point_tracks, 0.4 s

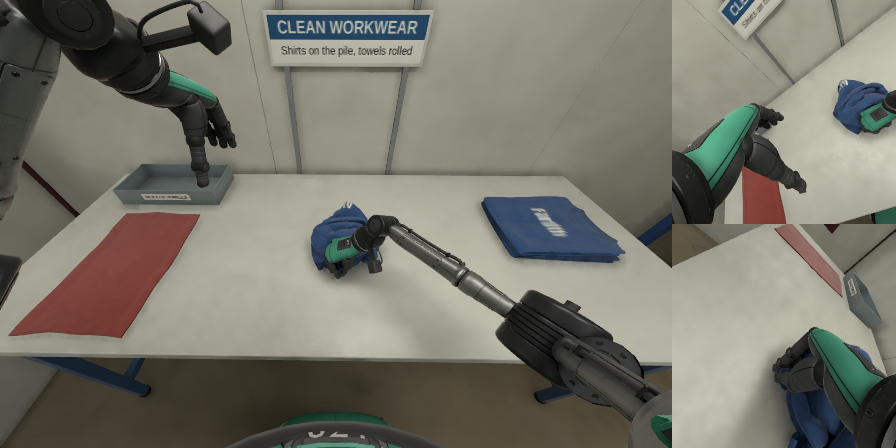R 6 144 694, 0 70 71, -99 -8 7, 0, tips 13 35 125, 23 45 124, 6 50 126, -10 41 57, -21 41 52. L -191 -106 380, 0 71 70, 0 70 -71, 96, tips 15 12 123, 21 -106 124, 4 -106 125, -13 -107 122, -28 -104 102. Base. Head 0 43. Camera 1408, 0 -71 -71
0: (337.5, 246.1, 0.609)
1: (340.4, 272.4, 0.694)
2: (333.6, 271.8, 0.695)
3: (0.013, 0.035, 0.125)
4: (0.023, 0.045, 0.124)
5: (0.006, 0.050, 0.126)
6: (-0.010, 0.041, 0.057)
7: (-0.021, 0.041, 0.052)
10: (181.7, 69.8, 0.296)
11: (201.3, 177.6, 0.339)
12: (227.3, 140.4, 0.421)
13: (0.015, 0.012, 0.123)
14: (0.021, -0.106, 0.124)
15: (0.004, -0.106, 0.125)
16: (-0.013, -0.107, 0.122)
17: (-0.028, -0.104, 0.102)
base: (0.000, 0.000, 0.000)
head: (-0.001, 0.750)

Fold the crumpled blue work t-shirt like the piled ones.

0: (338.3, 245.5, 0.604)
1: (341.5, 272.4, 0.687)
2: (334.7, 271.7, 0.689)
3: (0.022, 0.083, 0.098)
4: (0.016, 0.026, 0.113)
5: (0.003, 0.027, 0.110)
6: (-0.010, 0.043, 0.056)
7: (-0.021, 0.041, 0.051)
10: (181.9, 69.9, 0.296)
11: (201.4, 177.5, 0.339)
12: (227.4, 140.4, 0.422)
head: (-0.003, 0.749)
